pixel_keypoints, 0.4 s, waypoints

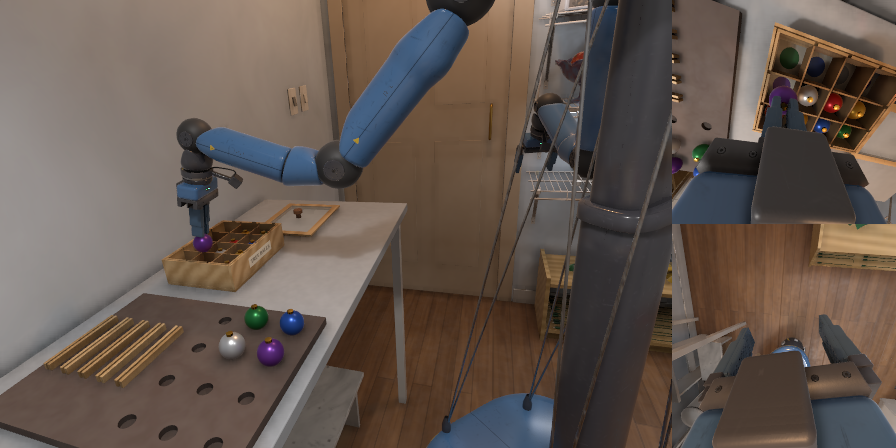R 667 -192 1373, 12 74 67, 99 -5 -12, 94. L -321 14 963, -9 91 41, 24 -39 89, 11. Base. Camera 477, -9 -92 -37

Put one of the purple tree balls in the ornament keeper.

R702367500 L366462515370528510365534517 B500500500
